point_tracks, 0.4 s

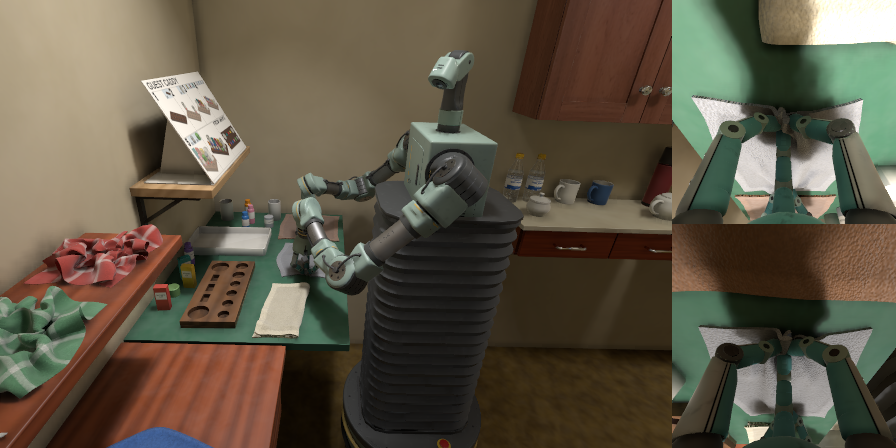R -110 80 1456, -4 95 31, 88 18 -45, 5, tips 0 -11 143, 8 6 143, -9 6 143. L -103 160 1289, -5 84 54, -86 24 -45, 7, tips 0 13 144, 8 -7 143, -9 -6 143. Base. Camera 1511, 4 -90 -43
0: (307.5, 214.2, 1.419)
1: (304.4, 242.8, 1.462)
2: (309.8, 244.1, 1.451)
3: (0.000, -0.011, 0.143)
4: (0.008, 0.006, 0.143)
5: (-0.009, 0.006, 0.143)
10: (305.7, 240.7, 1.225)
11: (302.0, 270.0, 1.283)
12: (309.0, 267.8, 1.295)
13: (0.000, 0.013, 0.144)
14: (0.008, -0.007, 0.143)
15: (-0.009, -0.006, 0.143)
base: (0.000, 0.000, 0.000)

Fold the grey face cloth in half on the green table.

0: (308.0, 211.8, 1.414)
1: (304.7, 240.3, 1.458)
2: (310.0, 241.7, 1.447)
3: (0.000, 0.005, 0.134)
4: (-0.012, -0.007, 0.127)
5: (0.012, -0.007, 0.128)
10: (305.4, 237.8, 1.222)
11: (301.7, 267.7, 1.278)
12: (308.2, 265.7, 1.290)
13: (0.000, -0.004, 0.134)
14: (-0.012, 0.007, 0.127)
15: (0.012, 0.006, 0.128)
